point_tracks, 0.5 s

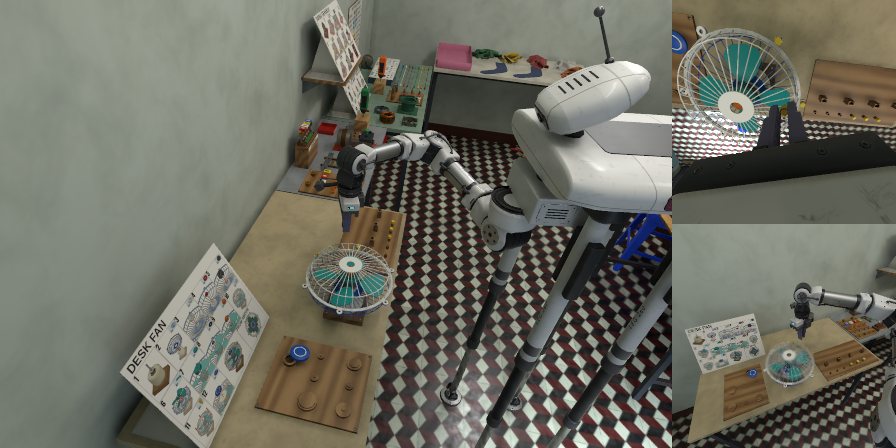R 29 6 1305, -6 79 61, -11 -61 78, 11. Base. Camera 1044, 5 -79 -61
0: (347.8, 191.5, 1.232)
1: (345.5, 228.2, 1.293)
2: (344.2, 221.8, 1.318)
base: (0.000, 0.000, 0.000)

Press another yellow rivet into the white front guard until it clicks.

0: (317.1, 212.3, 1.159)
1: (316.4, 249.0, 1.224)
2: (314.8, 244.5, 1.239)
